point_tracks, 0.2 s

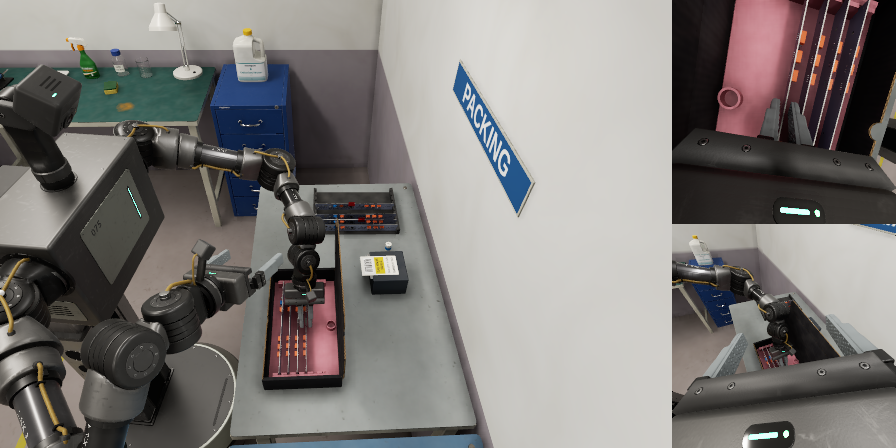R -163 66 780, 37 -37 85, 92 3 -39, 110. L -87 287 1191, 1 94 35, -100 3 -5, 13. Base. Camera 1086, 2 -70 -71
0: (209.5, 289.3, 0.678)
1: (221.6, 255.4, 0.806)
2: (278.9, 259.7, 0.755)
10: (303.6, 284.9, 1.150)
11: (299.3, 321.6, 1.190)
12: (310.8, 321.2, 1.192)
base: (0.000, 0.000, 0.000)

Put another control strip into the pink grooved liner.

0: (209.3, 289.3, 0.678)
1: (221.4, 255.4, 0.806)
2: (278.7, 259.7, 0.755)
10: (303.2, 280.0, 1.135)
11: (298.9, 317.4, 1.175)
12: (310.6, 316.9, 1.177)
